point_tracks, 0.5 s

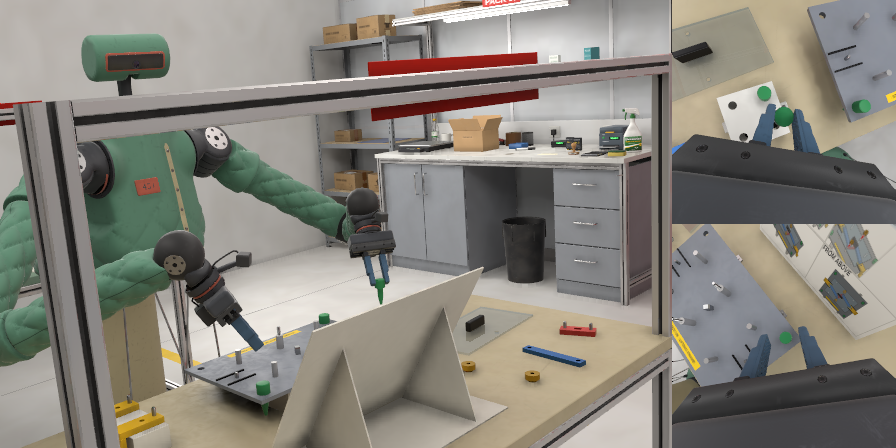R -152 211 1378, 59 75 30, 29 15 -94, 40. L 107 138 1862, 19 91 -38, -97 12 -20, 24. Base. Camera 616, -8 -98 -18
0: (210.4, 290.7, 1.342)
1: (249.0, 333.4, 1.406)
2: (255.2, 343.0, 1.349)
10: (368.5, 234.6, 1.908)
11: (369.8, 279.9, 1.858)
12: (386.9, 277.6, 1.866)
base: (0.000, 0.000, 0.000)

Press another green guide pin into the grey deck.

0: (173.5, 246.1, 1.287)
1: (220.1, 294.6, 1.336)
2: (215.7, 304.4, 1.277)
10: (365.8, 237.6, 1.788)
11: (377.7, 284.8, 1.743)
12: (385.4, 283.2, 1.751)
base: (0.000, 0.000, 0.001)
